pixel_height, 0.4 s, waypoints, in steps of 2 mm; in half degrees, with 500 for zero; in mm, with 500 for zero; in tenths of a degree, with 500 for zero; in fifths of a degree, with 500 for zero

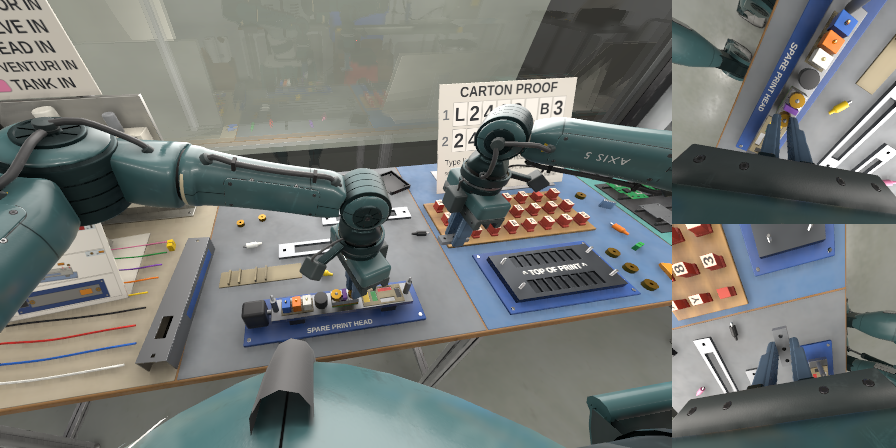R 231 376 345, 0 100 0, 15 0 -99, 17. L 34 421 257, 0 100 0, -43 0 90, 11. Base. Head -8 45. Camera 1302, 0 71 71, 100 0 0

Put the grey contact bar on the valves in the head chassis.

R454235463500500500483 L354286441500477500500 B500500500
